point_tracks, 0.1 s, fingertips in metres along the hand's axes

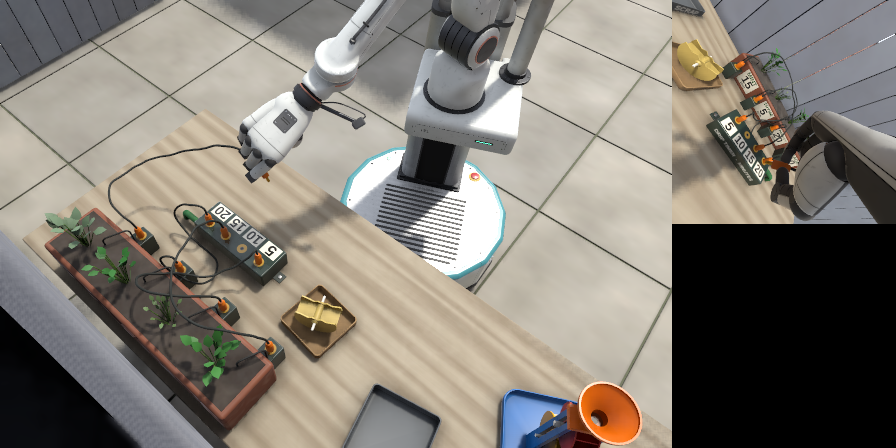R -173 -120 1150, -47 39 79, -50 61 -61, 0, tips 25 50 154, 27 79 156, 9 64 89, -14 61 79, -31 59 72. Base. Camera 1086, 1 -55 -83
0: (278.2, 141.7, 1.055)
1: (260.1, 167.0, 1.156)
2: (254.7, 171.9, 1.144)
3 thumb: (0.025, 0.050, 0.154)
4 index: (0.027, 0.079, 0.156)
5 middle: (0.009, 0.064, 0.089)
6 ring: (-0.014, 0.061, 0.079)
7 little: (-0.031, 0.059, 0.072)
base: (0.000, 0.000, 0.000)

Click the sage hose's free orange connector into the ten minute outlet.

0: (282.8, 157.8, 1.035)
1: (258.7, 174.9, 1.134)
2: (253.2, 180.1, 1.122)
3 thumb: (0.028, 0.071, 0.143)
4 index: (0.030, 0.059, 0.144)
5 middle: (0.009, 0.064, 0.088)
6 ring: (-0.014, 0.062, 0.079)
7 little: (-0.031, 0.060, 0.072)
